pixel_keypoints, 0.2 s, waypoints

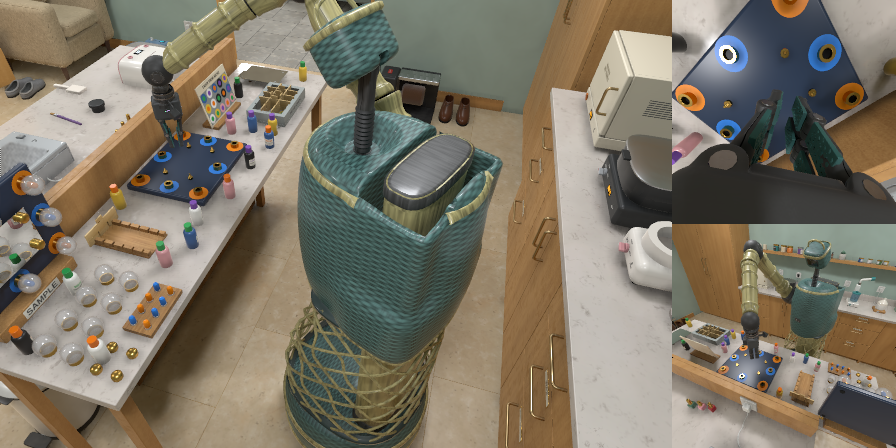R -516 -274 1507, -2 71 70, -95 21 -24, 16. Base. Camera 1015, 2 -71 -70

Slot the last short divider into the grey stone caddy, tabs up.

R317335475332383476321386477 B500500500
